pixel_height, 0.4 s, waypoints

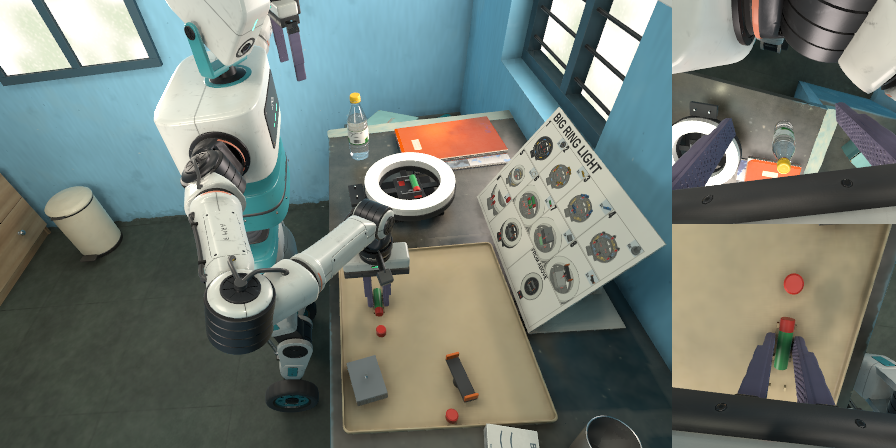R 7 765 502, 0 100 0, -100 0 -1, 23. L -169 447 1037, 0 100 0, -41 0 91, 128. Base. Camera 789, -8 71 70, 99 11 0

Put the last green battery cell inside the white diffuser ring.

R377299023500500500477 L291065342 B500500500
